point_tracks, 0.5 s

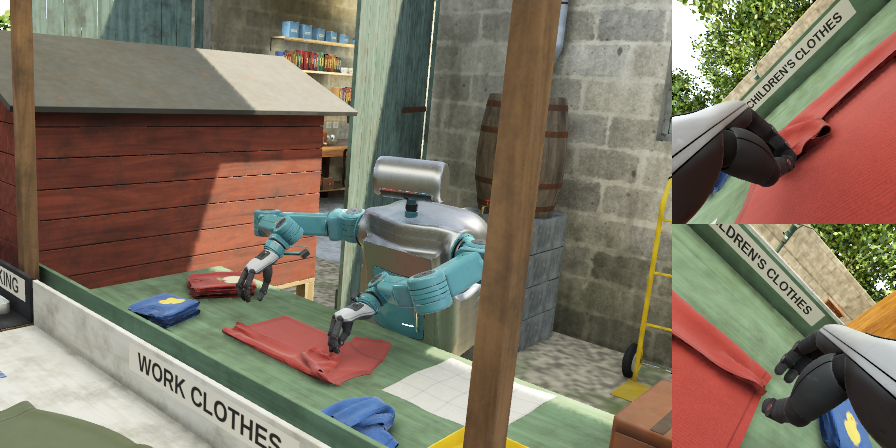R -235 208 1953, -17 98 9, -68 -5 -73, 33, tips 15 23 124, 21 71 125, 4 71 125. L -2 328 1801, -32 94 -10, 58 28 76, 0, tips 14 -48 121, 19 -55 125, 4 -50 123. Base. Camera 718, 6 -98 -20
0: (259.6, 254.9, 1.942)
1: (259.8, 295.6, 1.972)
2: (245.7, 296.0, 1.934)
3: (0.015, 0.023, 0.124)
4: (0.021, 0.071, 0.125)
5: (0.004, 0.071, 0.125)
10: (348.8, 303.7, 1.814)
11: (336.5, 347.6, 1.809)
12: (332.1, 346.5, 1.794)
13: (0.014, -0.048, 0.121)
14: (0.019, -0.055, 0.125)
15: (0.004, -0.050, 0.123)
base: (0.000, 0.000, 0.000)

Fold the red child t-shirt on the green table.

0: (257.4, 257.5, 1.939)
1: (259.0, 297.6, 1.973)
2: (245.9, 299.0, 1.938)
3: (0.015, 0.027, 0.124)
4: (0.021, 0.067, 0.125)
5: (0.004, 0.069, 0.125)
10: (350.3, 297.2, 1.806)
11: (343.6, 341.4, 1.820)
12: (334.3, 340.9, 1.789)
13: (0.014, -0.028, 0.124)
14: (0.021, -0.066, 0.126)
15: (0.004, -0.065, 0.125)
